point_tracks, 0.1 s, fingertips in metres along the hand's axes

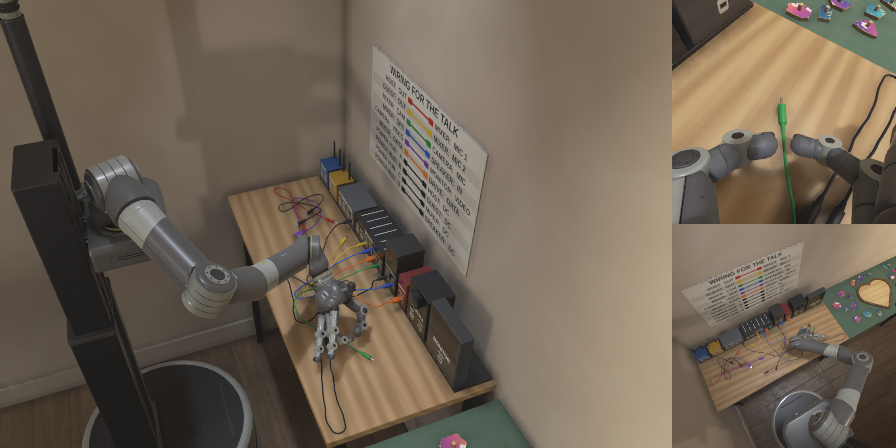R 53 319 1707, 47 88 -1, -68 36 -63, 12, tips 0 -18 157, 30 118 162, 0 16 160, -30 122 159. Base. Camera 1382, -1 -77 -64
0: (333.7, 299.0, 1.708)
1: (357.7, 334.0, 1.717)
2: (350.2, 339.5, 1.697)
3 thumb: (0.000, -0.018, 0.157)
4 index: (0.030, 0.118, 0.162)
5 middle: (0.000, 0.016, 0.160)
6 ring: (-0.030, 0.122, 0.159)
base: (0.000, 0.000, 0.000)

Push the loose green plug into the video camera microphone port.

0: (336.9, 302.2, 1.706)
1: (360.4, 337.8, 1.714)
2: (352.6, 343.2, 1.694)
3 thumb: (0.000, -0.019, 0.157)
4 index: (0.030, 0.125, 0.155)
5 middle: (0.000, 0.017, 0.160)
6 ring: (-0.030, 0.125, 0.156)
